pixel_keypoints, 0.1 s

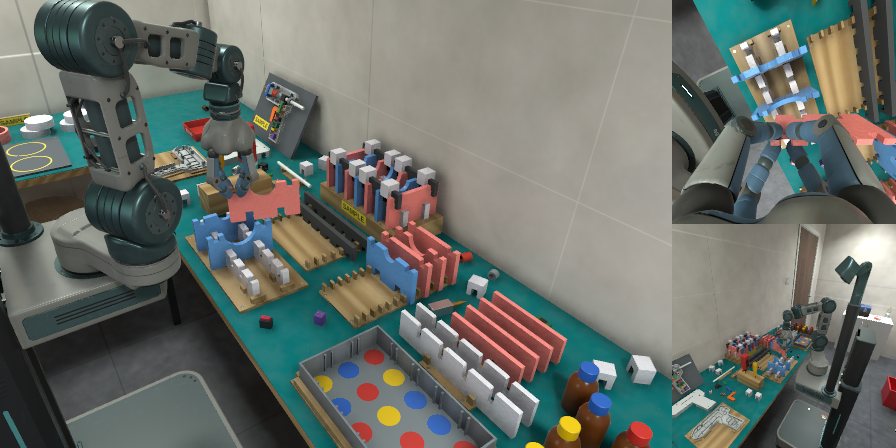R -217 -77 1064, 0 85 53, 84 29 -46, 14, tips 0 -15 157, 16 0 156, 0 18 156, -19 0 156. Base. Camera 699, 1 -85 -53

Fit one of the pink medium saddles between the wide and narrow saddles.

R373361504376439500384441508t500504498i494500497m500493497r507500497 B500500500
